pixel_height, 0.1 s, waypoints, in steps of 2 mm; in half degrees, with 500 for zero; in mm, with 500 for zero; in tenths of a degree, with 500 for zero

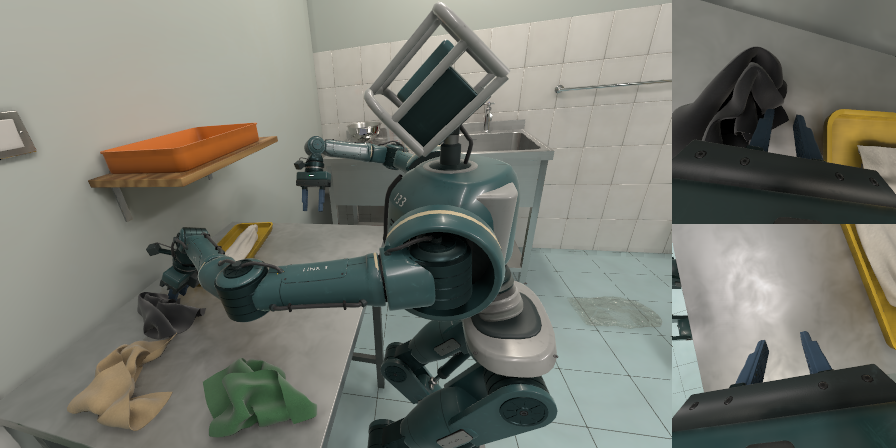R -120 393 989, -12 90 -41, -96 -1 28, 46. L -484 491 688, -53 84 15, 27 0 96, 28. Base. Camera 1330, -4 42 91, 99 10 0

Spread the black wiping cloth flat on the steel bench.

R312207468500500501500 L177295417500501500500 B500500500
